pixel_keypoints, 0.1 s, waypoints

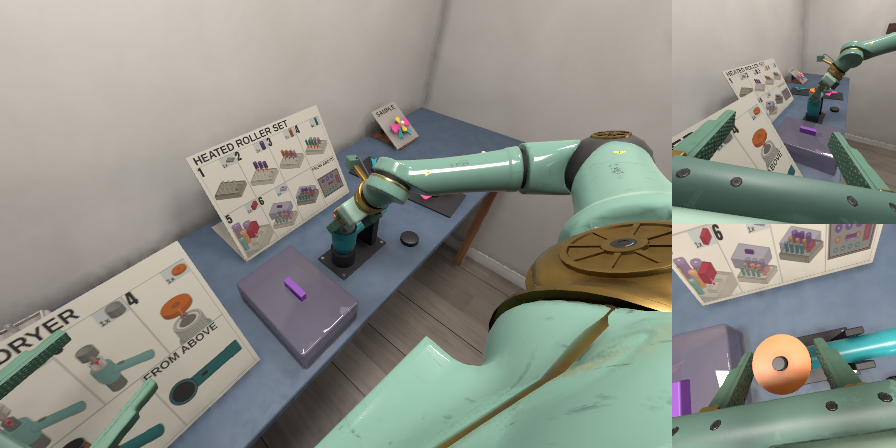R 18 -10 680, -39 31 87, 70 -51 50, 69. L -263 159 314, 33 -57 75, 91 41 -9, 110. Base. Camera 626, 0 -70 -71

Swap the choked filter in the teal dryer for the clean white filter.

R533435450498490455521457459 L130893498 B500500500
